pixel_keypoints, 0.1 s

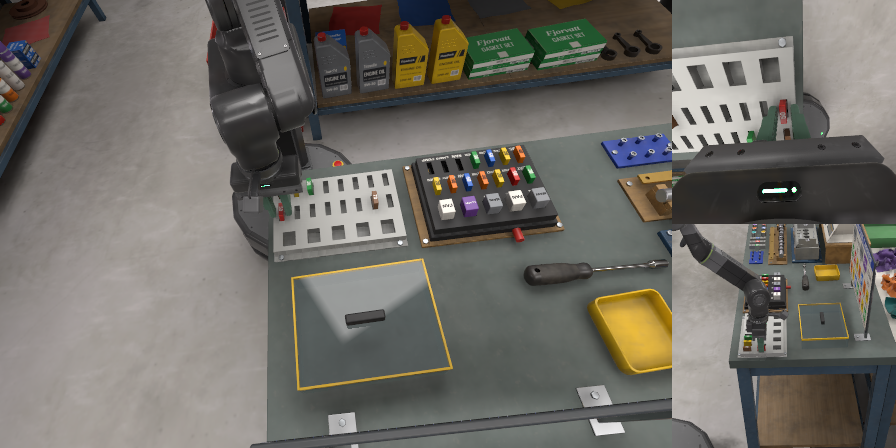R -106 -28 675, 9 51 86, -99 12 3, 19. Base. Camera 588, -9 -51 -86

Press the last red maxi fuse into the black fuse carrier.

R427417502449476502439478501 B500500500
